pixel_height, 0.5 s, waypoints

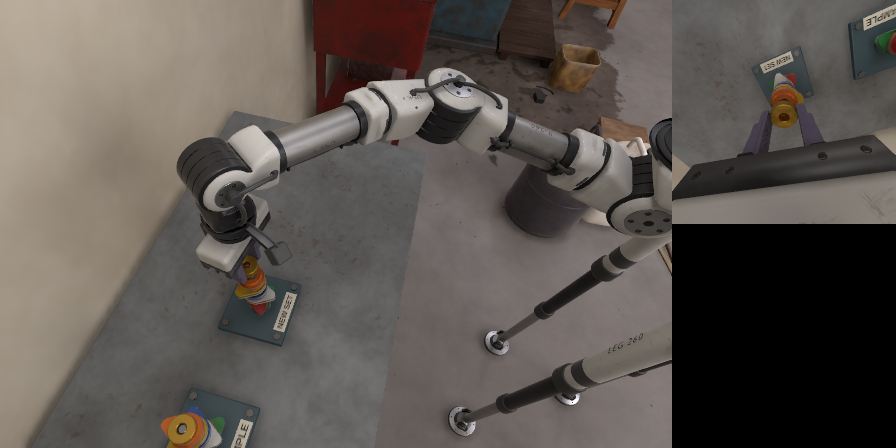R -122 563 283, 0 100 1, -40 1 -92, 35. Base. Camera 753, 3 84 54, 100 -4 0

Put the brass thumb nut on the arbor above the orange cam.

R247267179500500500465 B500500500
